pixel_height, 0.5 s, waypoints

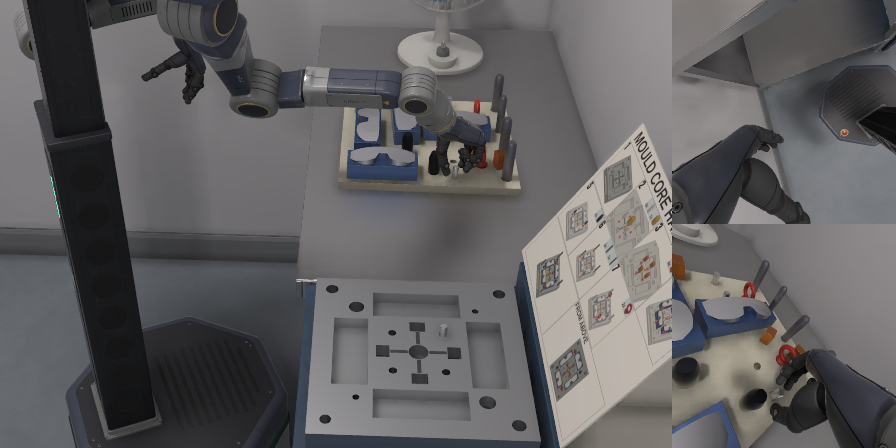R 249 1040 1513, 0 100 0, 89 0 47, 26, tips 15 27 125, 24 67 125, 6 67 125, -10 40 66, -22 39 60. L -355 1024 1783, -67 73 -13, -65 -66 -37, 96, tips 15 12 123, 21 -106 124, 4 -106 125, -13 -107 122, -28 -104 102. Base. Camera 1087, 1 62 79, 100 -1 0

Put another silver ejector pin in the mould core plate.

R454166045500500500491t500506500i500496500m500496500r500500500l500500500 L167087063 B500500500
